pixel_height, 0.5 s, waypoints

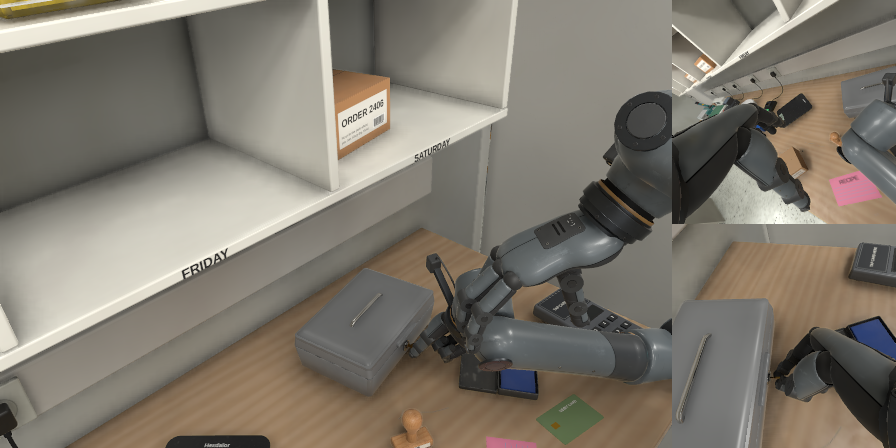R 103 678 695, -69 72 10, 62 52 59, 0, tips 15 39 123, 24 50 125, 6 44 64, -13 42 57. L 175 394 444, 0 100 0, 100 0 0, 96, tips 17 13 122, 29 -106 123, 6 -107 125, -18 -107 121. Camera 708, -3 51 86, 100 6 0

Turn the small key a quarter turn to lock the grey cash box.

R419347032461500512500t507527488i497469481m500500500r500501499 L523317315500500500500
